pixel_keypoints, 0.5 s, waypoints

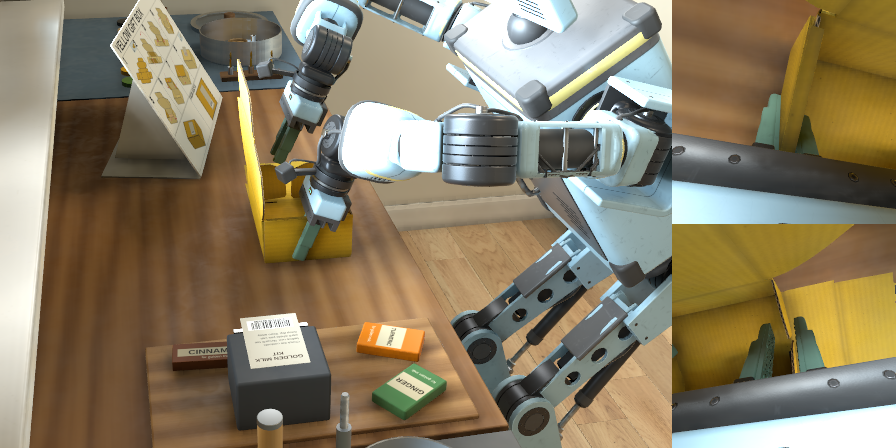R -103 -128 1737, -42 83 37, -20 -48 85, 23. L -60 43 1592, -39 84 38, -19 -48 86, 9. Base. Camera 823, 2 -88 -48

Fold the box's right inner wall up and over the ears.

R453258537442351545440344536 L489453502461538501463549504
